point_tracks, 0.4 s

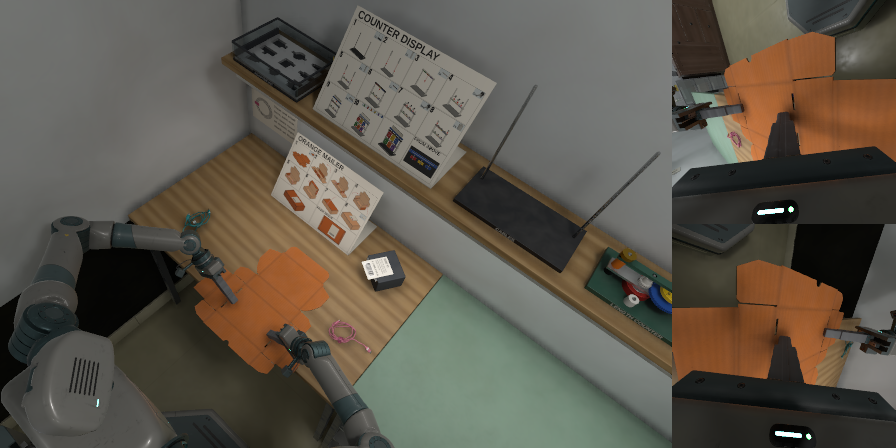R -219 376 1508, -62 -2 79, -46 -80 -38, 0. L -362 266 1565, 47 80 38, -61 -1 79, 0. Base. Camera 2308, 11 -56 -82
0: (289.6, 341.9, 1.414)
1: (272.1, 335.7, 1.512)
2: (269.1, 331.5, 1.505)
10: (212.6, 272.7, 1.519)
11: (230.9, 298.1, 1.572)
12: (233.3, 299.0, 1.557)
base: (0.000, 0.000, 0.000)

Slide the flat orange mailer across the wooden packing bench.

0: (287.8, 343.2, 1.408)
1: (270.3, 337.6, 1.506)
2: (267.2, 333.4, 1.499)
10: (210.7, 267.6, 1.506)
11: (230.5, 292.6, 1.560)
12: (232.9, 293.2, 1.544)
